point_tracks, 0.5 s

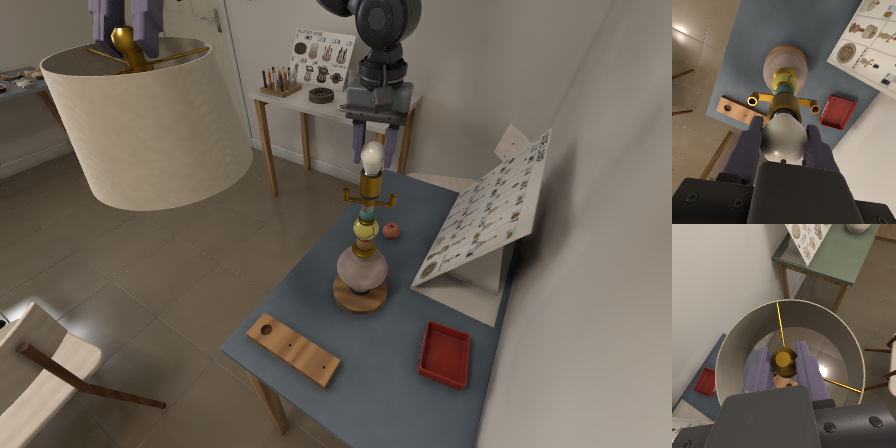R -209 -186 303, 4 100 -6, -100 3 -5, 26. L 66 -120 532, -1 73 69, 96 20 -19, 43. Base. Camera 1428, 0 -73 -68
0: (127.6, -74.1, 0.310)
1: (150.5, 37.8, 0.304)
2: (103.2, 37.8, 0.301)
10: (380.0, 84.7, 0.450)
11: (390.1, 158.1, 0.526)
12: (355.0, 152.7, 0.538)
base: (0.000, 0.000, 0.000)

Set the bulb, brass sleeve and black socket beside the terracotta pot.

0: (127.7, -74.8, 0.309)
1: (144.9, 37.1, 0.303)
2: (108.9, 37.2, 0.301)
10: (379.5, 81.5, 0.448)
11: (388.5, 154.1, 0.528)
12: (356.4, 152.3, 0.532)
